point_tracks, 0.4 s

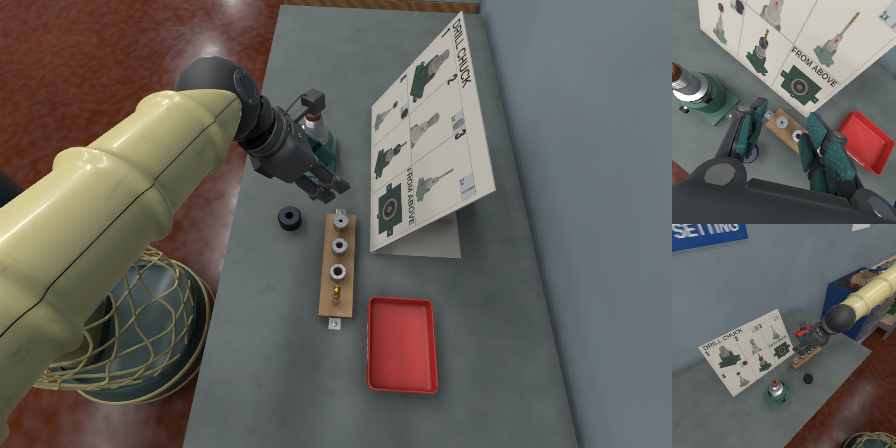R -17 -81 559, 47 22 85, 37 83 -42, 52. Camera 668, 1 -45 -89
0: (280.5, 143.7, 0.457)
1: (317.2, 158.1, 0.574)
2: (332.6, 191.5, 0.544)

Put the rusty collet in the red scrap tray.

0: (278.9, 91.0, 0.487)
1: (310.0, 112.4, 0.607)
2: (329.0, 139.7, 0.579)
